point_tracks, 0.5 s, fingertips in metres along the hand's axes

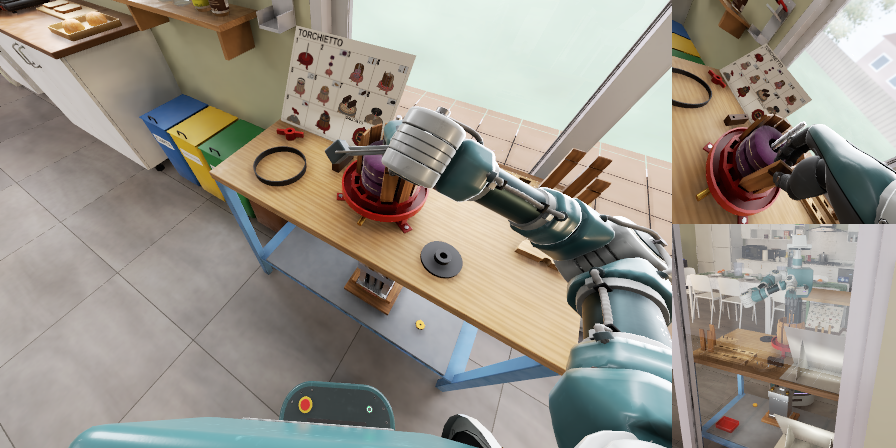R 113 -116 513, 13 35 93, 5 -94 34, 5, tips 15 37 124, 24 57 125, 6 56 126, -10 42 56, -22 42 51. Base. Camera 574, 0 -58 -81
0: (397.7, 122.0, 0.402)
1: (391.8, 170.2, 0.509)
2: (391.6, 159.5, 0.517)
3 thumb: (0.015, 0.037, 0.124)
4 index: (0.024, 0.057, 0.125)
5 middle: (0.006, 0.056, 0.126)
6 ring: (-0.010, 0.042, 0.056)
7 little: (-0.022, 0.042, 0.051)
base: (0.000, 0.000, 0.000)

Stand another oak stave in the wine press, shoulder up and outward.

0: (397.8, 123.1, 0.405)
1: (392.0, 169.8, 0.513)
2: (391.8, 161.2, 0.520)
3 thumb: (0.015, 0.047, 0.121)
4 index: (0.023, 0.054, 0.124)
5 middle: (0.006, 0.051, 0.123)
6 ring: (-0.011, 0.042, 0.056)
7 little: (-0.021, 0.041, 0.051)
